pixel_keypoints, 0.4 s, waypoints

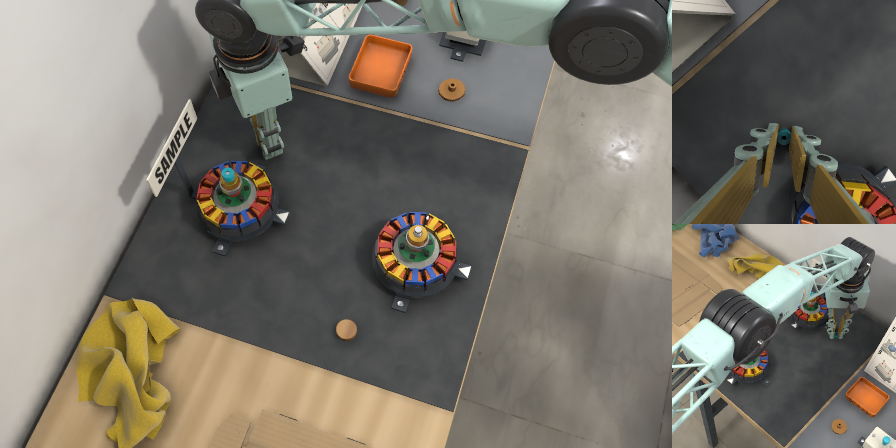R -115 -142 1312, 5 45 89, 40 81 -43, 17. Camera 1131, -5 -45 -89

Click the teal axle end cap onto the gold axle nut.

R464303384468363393475384395
